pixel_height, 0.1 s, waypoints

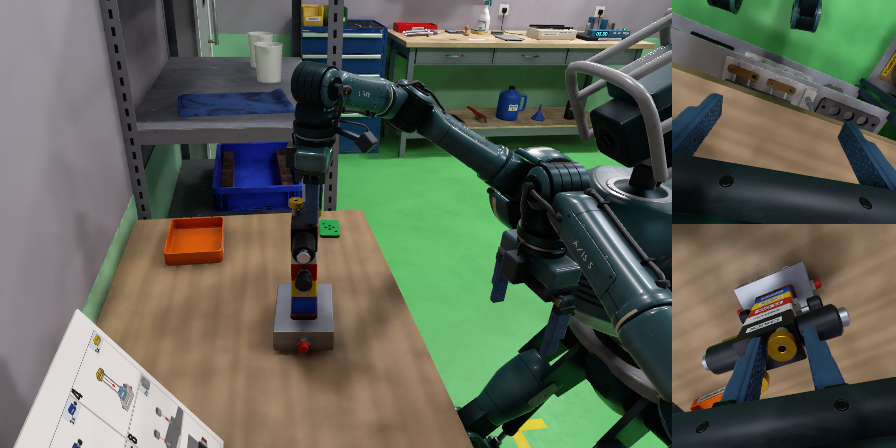R -24 382 753, 0 100 1, -10 1 -99, 36. L 285 459 575, 0 100 0, 30 0 -95, 110. Base. Camera 646, 2 48 88, 100 -3 0

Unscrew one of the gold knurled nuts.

R313209263499555500500 L520317188 B499500500
